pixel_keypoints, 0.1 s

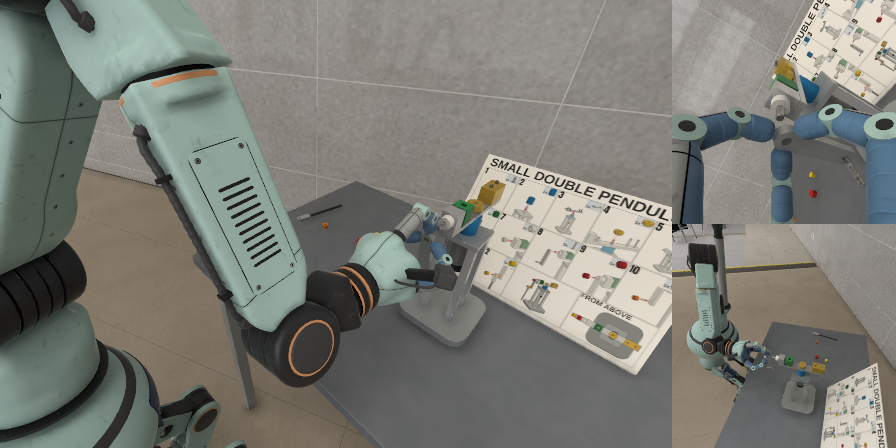R 136 16 449, 72 -36 59, -4 83 55, 20, tips 0 -17 132, 17 8 132, -17 7 132. Base. Camera 529, 4 -83 -56

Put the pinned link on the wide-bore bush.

R543559490595501514592523492t500500500i490498494m511499494 B500500500
